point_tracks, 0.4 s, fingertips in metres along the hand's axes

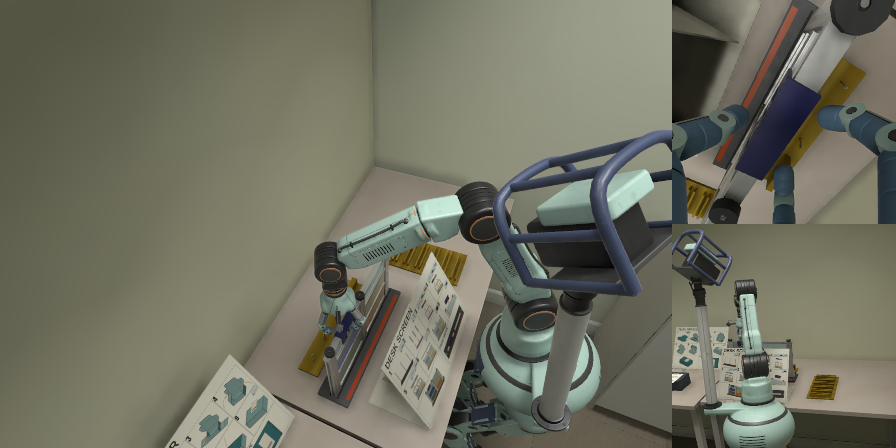R 17 266 1158, 13 71 70, -88 -24 40, 60, tips 0 -39 146, 32 19 146, -32 19 147. Base. Camera 1266, -8 -69 -72
0: (335.8, 295.1, 1.075)
1: (354.6, 326.1, 1.142)
2: (328.5, 316.4, 1.174)
3 thumb: (0.000, -0.039, 0.146)
4 index: (0.032, 0.019, 0.146)
5 middle: (-0.032, 0.019, 0.147)
base: (0.000, 0.000, 0.000)

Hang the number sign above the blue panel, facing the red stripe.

0: (344.9, 279.2, 1.028)
1: (363.1, 312.5, 1.096)
2: (335.8, 302.4, 1.127)
3 thumb: (0.000, -0.039, 0.147)
4 index: (0.033, 0.019, 0.146)
5 middle: (-0.033, 0.019, 0.146)
